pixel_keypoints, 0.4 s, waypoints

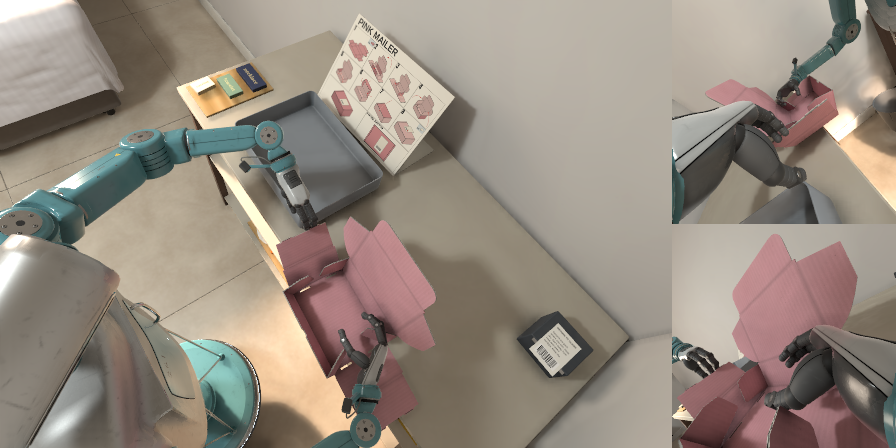R 46 246 880, -53 -70 49, 83 -54 13, 52, tips 11 12 125, 21 79 125, 4 80 126. L -93 -18 952, 9 65 75, -58 -58 57, 56, tips 15 -11 124, 21 -82 125, 4 -81 125. Base. Camera 1767, 9 -45 -89

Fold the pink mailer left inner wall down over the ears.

R546715503506660503528638502t504505500i500496501m500496500 L466463484465496488482525483t500500500i500500500m500495501 B500500500
